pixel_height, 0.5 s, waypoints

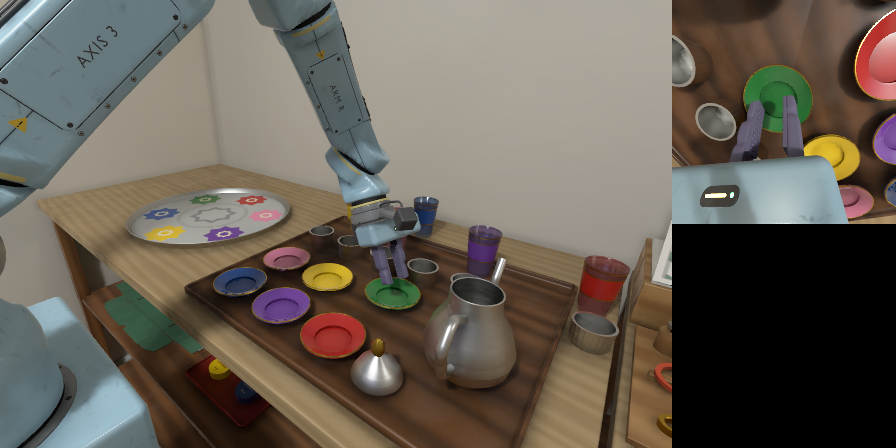R 83 289 479, 26 90 -36, -81 0 -59, 23. Base. Camera 346, 0 39 92, 100 0 0

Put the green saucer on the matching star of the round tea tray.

R386288031500499500500 B500500500
